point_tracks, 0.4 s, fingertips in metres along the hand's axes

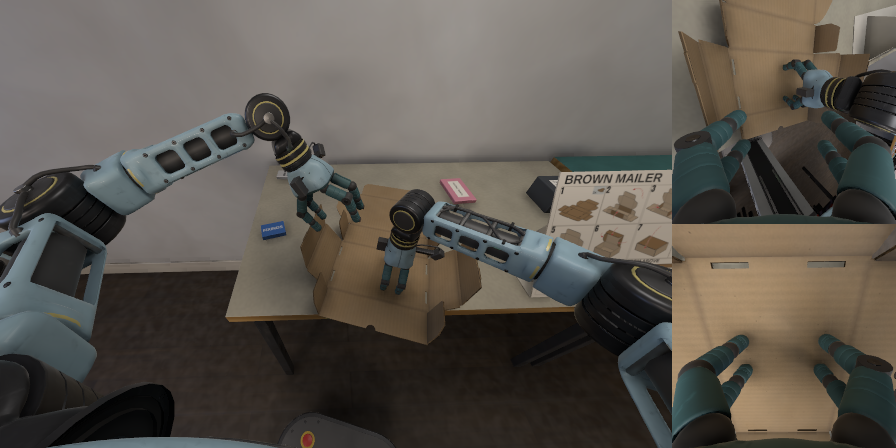R 147 128 619, 0 69 72, -26 70 -67, 72, tips 19 -44 131, 19 44 131, -19 42 131, -19 -45 131. L 2 -18 495, 51 68 52, 82 -20 -54, 78, tips 19 47 131, 19 -47 131, -19 -47 131, -19 47 131. Base. Camera 552, 0 -69 -72
0: (400.9, 243.3, 0.533)
1: (393.4, 258.4, 0.650)
2: (389.7, 288.1, 0.589)
3 thumb: (0.019, -0.044, 0.131)
4 index: (0.019, 0.044, 0.131)
5 middle: (-0.019, 0.042, 0.131)
6 ring: (-0.019, -0.045, 0.131)
10: (302.4, 167.5, 0.432)
11: (356.6, 208.9, 0.468)
12: (317.7, 219.2, 0.521)
13 thumb: (0.019, 0.047, 0.131)
14 index: (0.019, -0.047, 0.131)
15 middle: (-0.019, -0.047, 0.131)
16 ring: (-0.019, 0.047, 0.131)
base: (0.000, 0.000, 0.000)

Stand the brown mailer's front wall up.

0: (400.8, 245.2, 0.537)
1: (393.4, 259.5, 0.655)
2: (389.6, 290.2, 0.591)
3 thumb: (0.018, -0.046, 0.131)
4 index: (0.019, 0.046, 0.131)
5 middle: (-0.019, 0.046, 0.131)
10: (293.9, 209.3, 0.370)
11: (332.7, 257.0, 0.448)
12: (285.2, 248.6, 0.472)
